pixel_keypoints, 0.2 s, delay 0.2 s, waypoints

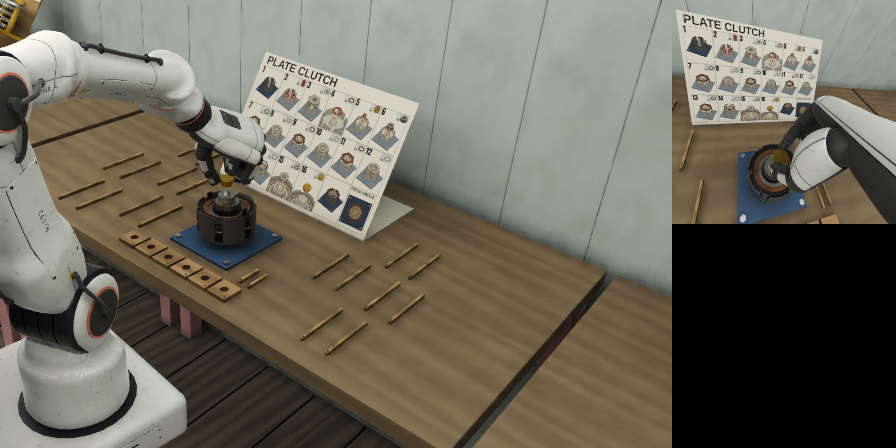R -208 -92 1404, -20 63 75, 93 -12 35, 12, tips 22 43 176, 22 89 178, 9 64 89, -14 61 79, -31 59 73. Base. Camera 802, 7 -86 -51

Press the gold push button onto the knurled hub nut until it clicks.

R396361502386430503395429500t501507498i501492498m500500500r499500501l501500500 B500500500
